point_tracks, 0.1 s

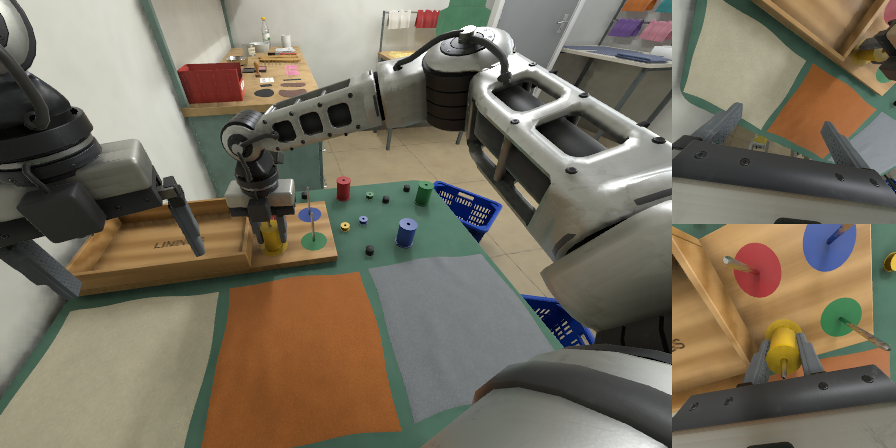R -130 26 514, 0 74 67, 100 -4 4, 35. L -216 42 274, 0 74 67, 88 -31 35, 110. Base. Head -28 42. Camera 410, 0 -74 -67
0: (259.4, 186.2, 0.434)
1: (257.6, 236.1, 0.513)
2: (284.7, 235.1, 0.516)
10: (52.3, 161.5, 0.193)
11: (199.6, 241.4, 0.296)
12: (59.8, 285.6, 0.251)
base: (0.000, 0.000, 0.000)
head: (-0.488, 0.734)

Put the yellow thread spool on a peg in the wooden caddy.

0: (259.5, 186.1, 0.434)
1: (254.1, 236.1, 0.513)
2: (288.2, 234.9, 0.516)
head: (-0.485, 0.737)
